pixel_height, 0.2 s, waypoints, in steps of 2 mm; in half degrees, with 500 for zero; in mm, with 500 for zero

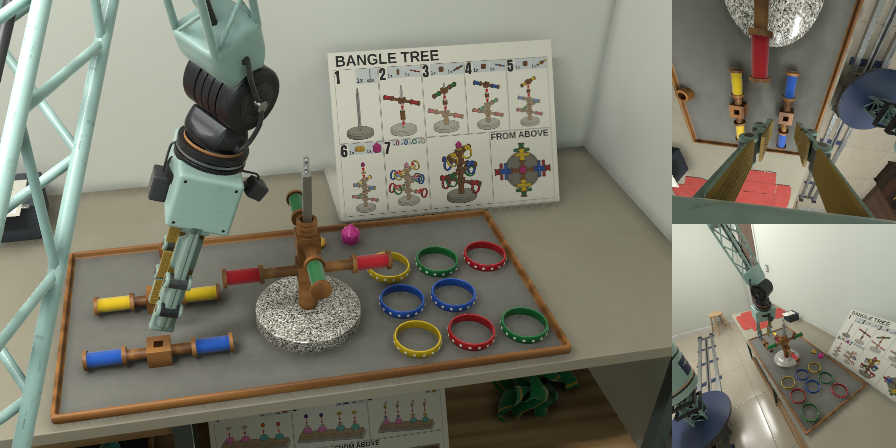R -229 734 857, -33 94 -6, 19 0 -98, 44. Camera 1642, 1 57 82, 100 -1 0

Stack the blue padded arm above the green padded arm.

R163304453500500501500
